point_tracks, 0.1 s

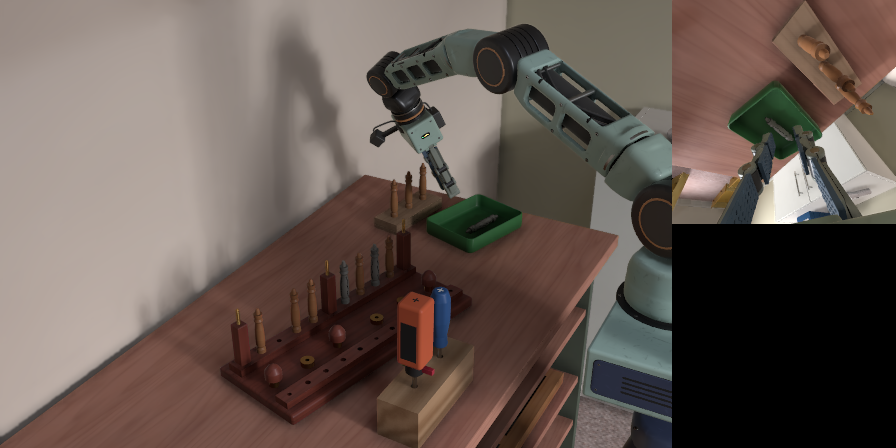R 229 -84 1843, 45 71 54, -28 -46 84, 31. Base. Camera 938, -4 -88 -48
0: (422.4, 137.9, 1.779)
1: (450.4, 187.4, 1.822)
2: (441.0, 177.1, 1.864)
base: (0.000, 0.000, 0.000)

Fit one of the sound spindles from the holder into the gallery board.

0: (415.9, 123.6, 1.782)
1: (426.2, 182.1, 1.816)
2: (425.7, 171.2, 1.860)
